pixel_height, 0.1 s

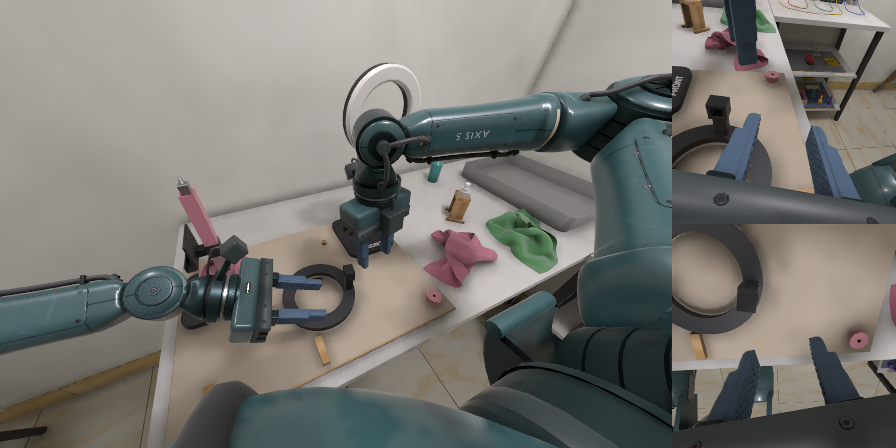R 71 309 282, 8 100 -5, 81 -4 58, 45. L -33 328 200, 91 36 19, 17 8 -98, 42. Base. Head -24 40. Camera 466, 0 64 76, 100 0 0

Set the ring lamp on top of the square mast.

R399259127485498491500 L325277125493495510500
